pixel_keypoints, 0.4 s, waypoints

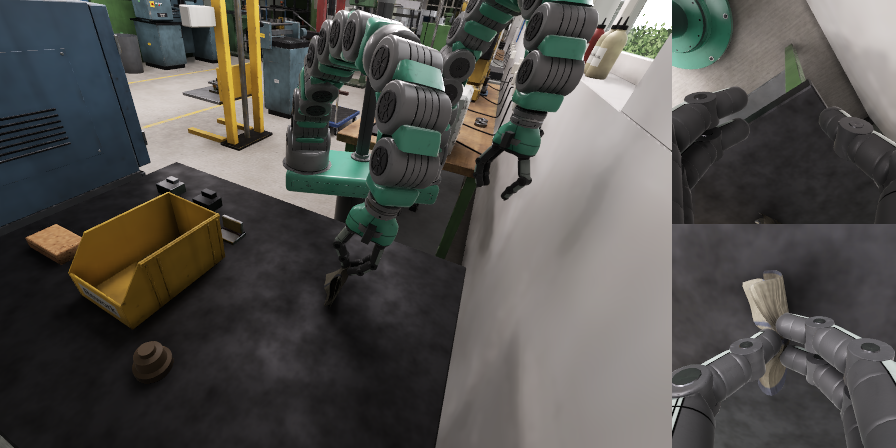R 31 82 610, -30 73 62, 90 43 -6, 0, tips 0 -10 146, 12 3 146, -12 4 146. L 371 -88 703, -10 80 59, 46 57 -69, 46, tips 0 32 146, 12 -31 147, -12 -31 147. Camera 512, 10 -80 -59

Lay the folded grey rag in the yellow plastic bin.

R477419411461494433468504420t500511496i500494497m500493497 L680368500670454496645432503t500500500i500500500m500500500
